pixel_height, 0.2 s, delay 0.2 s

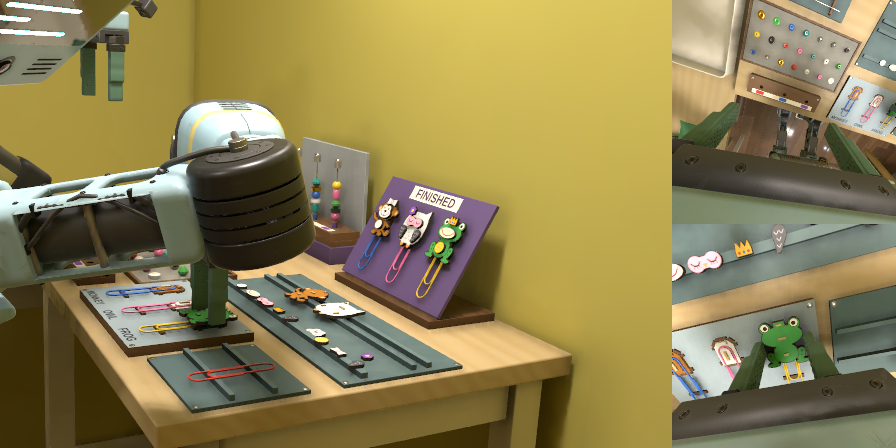R -143 323 1013, 1 100 1, 48 0 -88, 49. L -363 82 1339, 0 100 0, 57 0 -82, 110. Base. Camera 346, 1 20 98, 100 -5 0

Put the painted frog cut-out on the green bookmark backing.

R207310018500500500495 B500500500
